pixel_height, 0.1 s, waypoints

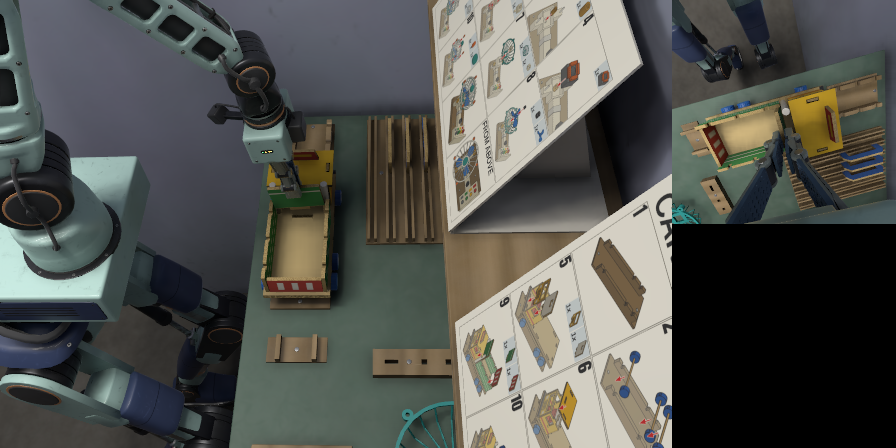R -136 886 701, 10 99 4, 3 -5 100, 5. Base. Camera 1024, -6 82 57, 100 7 0

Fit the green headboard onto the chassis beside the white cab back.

R292185135500500503501 B500500500
